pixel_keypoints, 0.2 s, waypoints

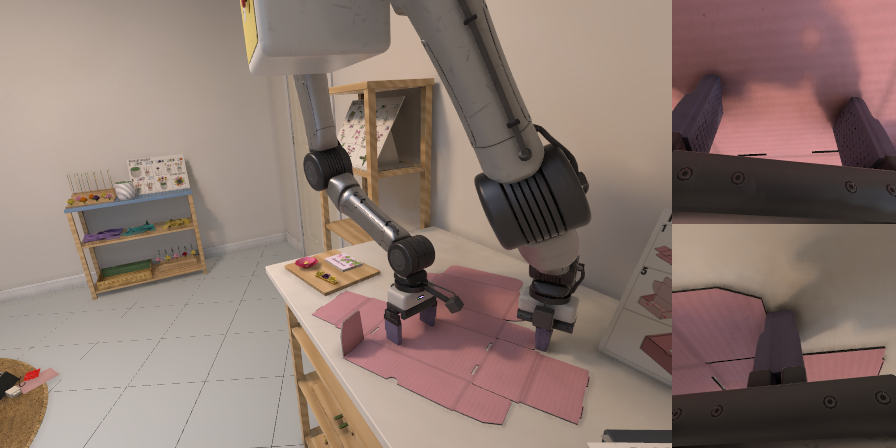R 419 236 731, 7 95 32, 77 15 -61, 0. L 167 228 801, 7 95 31, -81 23 -53, 94. Base. Camera 1293, -7 -95 -31

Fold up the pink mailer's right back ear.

R710589500696664502710671497 L574584503554673500592642505 B500500500
